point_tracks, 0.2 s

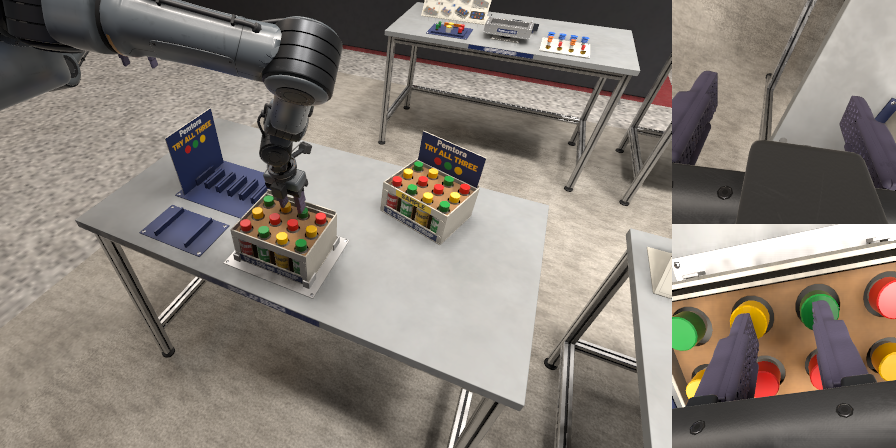R -115 -52 1060, 9 58 81, 90 30 -31, 42. L -668 -550 1368, 2 69 73, 98 12 -15, 94. Base. Camera 826, 1 -73 -68
0: (283.0, 172.3, 0.963)
1: (281.5, 199.9, 1.070)
2: (301.9, 206.5, 1.051)
10: (124.7, 24.6, 1.281)
11: (154.2, 62.5, 1.359)
12: (123.7, 60.3, 1.376)
base: (0.000, 0.000, 0.000)

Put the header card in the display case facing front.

0: (282.9, 171.7, 0.962)
1: (281.5, 199.3, 1.069)
2: (301.9, 205.9, 1.050)
